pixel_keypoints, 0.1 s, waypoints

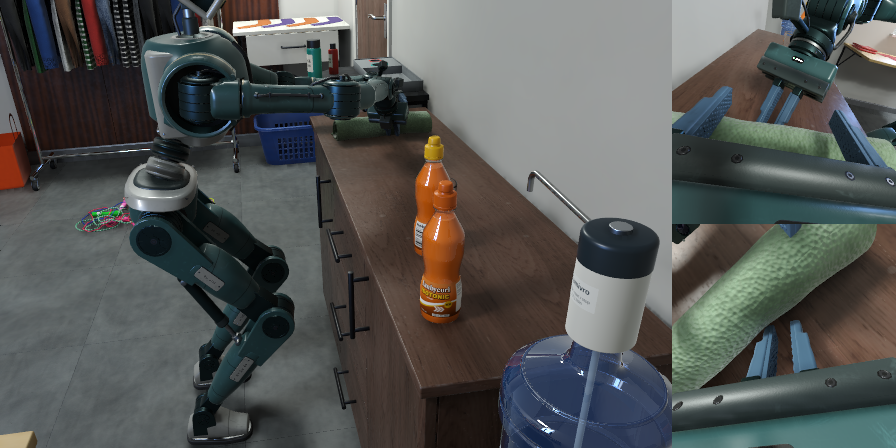R 173 -281 1783, 23 42 88, 95 11 -30, 16. L 152 -363 1794, 15 52 -84, -99 10 -12, 110. Base. Camera 1374, -4 -90 -44

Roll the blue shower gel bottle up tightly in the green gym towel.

R550326499550360500561361500 L543313485530336485572331485 B500500500
